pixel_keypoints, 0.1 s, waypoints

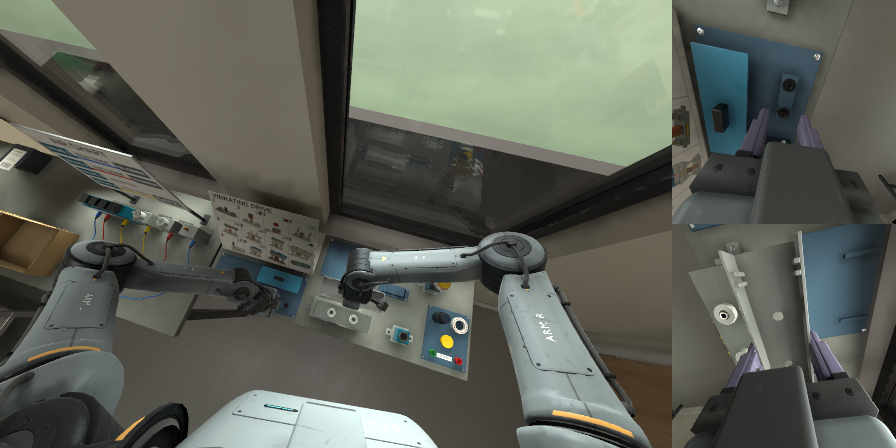R 54 242 773, 0 36 93, 28 -90 35, 66. L -242 303 868, 0 36 93, -28 89 -35, 42. Base. Head 8 69. Camera 967, 0 -36 -93

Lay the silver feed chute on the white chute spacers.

R515604493510624496516592492 L429613510435624512440606505 B501499500 E497499
